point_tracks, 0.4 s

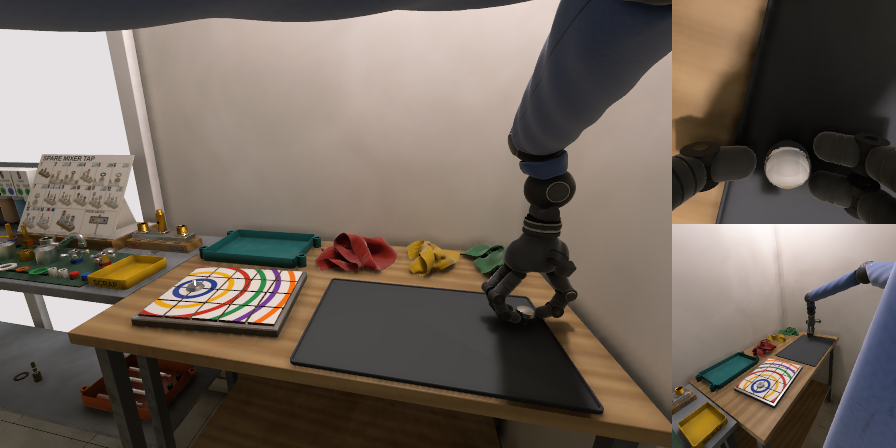R 384 188 636, 2 96 29, -100 1 2, 38, tips 0 -31 159, 15 30 160, -15 29 160. Base. Camera 390, -1 -96 -29
0: (534.1, 261.2, 0.601)
1: (538.7, 315.5, 0.635)
2: (509.6, 315.8, 0.637)
3: (0.000, -0.031, 0.159)
4: (0.015, 0.030, 0.160)
5: (-0.015, 0.029, 0.160)
base: (0.000, 0.000, 0.000)

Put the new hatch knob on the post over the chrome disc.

0: (534.2, 261.3, 0.601)
1: (534.3, 315.6, 0.636)
2: (514.2, 315.8, 0.636)
3: (0.000, -0.018, 0.159)
4: (0.015, 0.018, 0.160)
5: (-0.015, 0.018, 0.161)
